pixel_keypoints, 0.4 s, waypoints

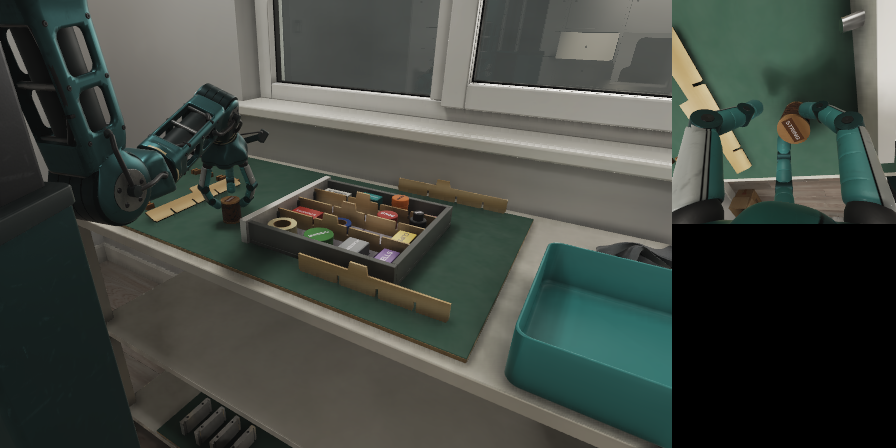R -229 -59 919, -4 79 61, 17 61 -77, 48, tips 0 -37 153, 25 15 154, -27 15 154. Base. Camera 407, 1 -90 -43

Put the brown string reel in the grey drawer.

R387369489394435484393455496t500500500i494496498m505497499 B500500500
